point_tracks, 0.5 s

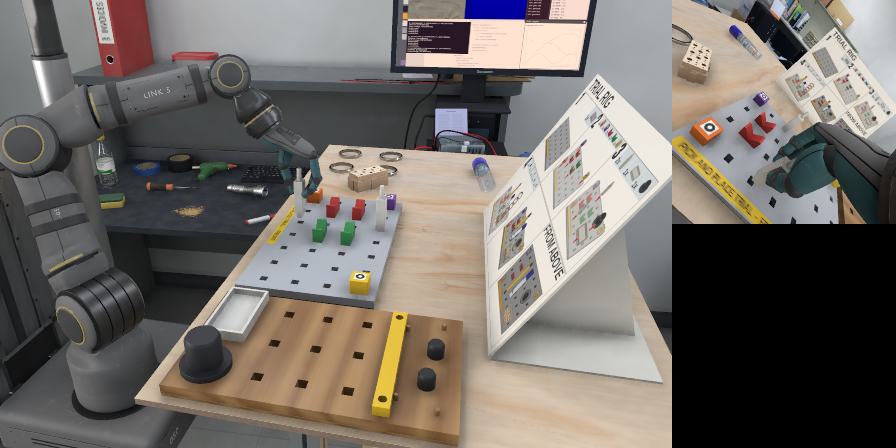R -62 -61 933, 1 90 44, 97 9 -21, 11, tips 13 27 104, 18 50 105, 4 50 105. Base. Camera 438, -1 -90 -44
0: (296.5, 119.7, 0.880)
1: (290.6, 187.2, 0.936)
2: (307.8, 188.6, 0.930)
3: (0.013, 0.027, 0.104)
4: (0.018, 0.050, 0.105)
5: (0.004, 0.050, 0.105)
base: (0.000, 0.000, 0.000)

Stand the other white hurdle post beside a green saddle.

0: (296.4, 123.0, 0.884)
1: (293.5, 190.2, 0.939)
2: (304.6, 191.1, 0.935)
3: (0.015, 0.042, 0.099)
4: (0.018, 0.042, 0.102)
5: (0.003, 0.045, 0.103)
